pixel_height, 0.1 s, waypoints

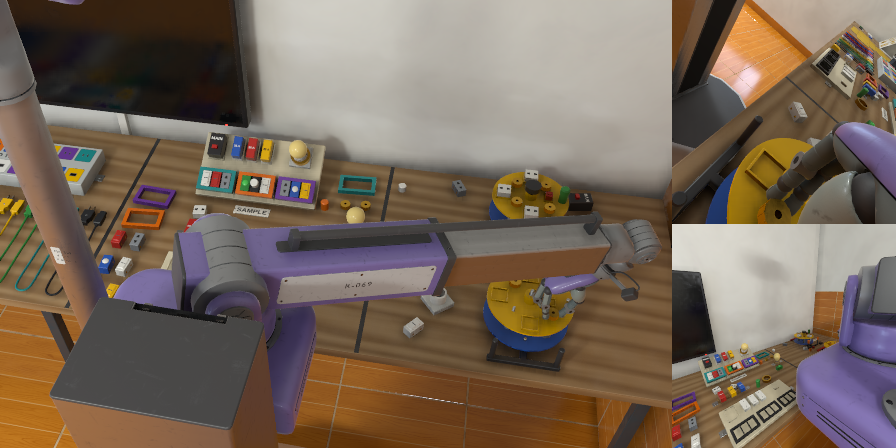R 440 1208 914, -2 100 -4, -100 -2 9, 17, tips 14 31 122, 23 63 123, 6 62 123, -8 29 64, -17 31 56. Base. Camera 1312, 0 72 69, 100 0 0

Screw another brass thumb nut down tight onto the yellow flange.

R553312101501497499485t501512496i499493498m499493497r499499499l501500501 B500500500
